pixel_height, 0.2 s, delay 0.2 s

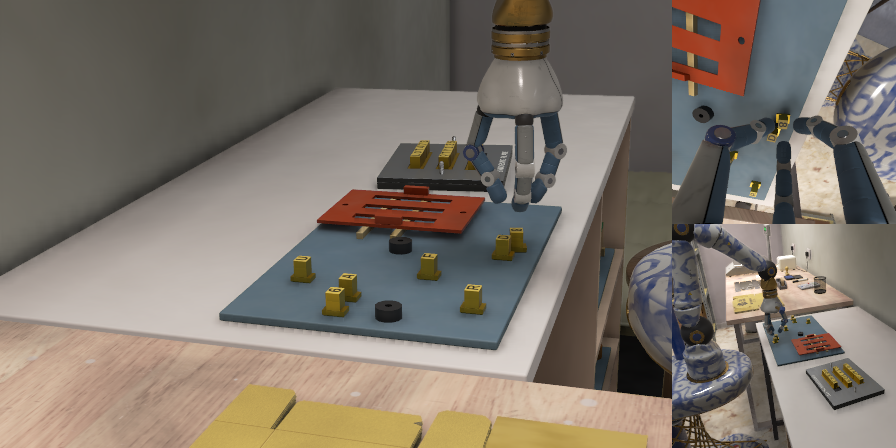R 185 323 1096, 0 100 1, 85 0 -53, 25, tips 0 -21 146, 18 10 146, -18 10 146. Base. Camera 395, -1 31 95, 100 3 0

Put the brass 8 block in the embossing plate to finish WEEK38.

R517208058499491501501t500501500i500500500m500500500 B500500500
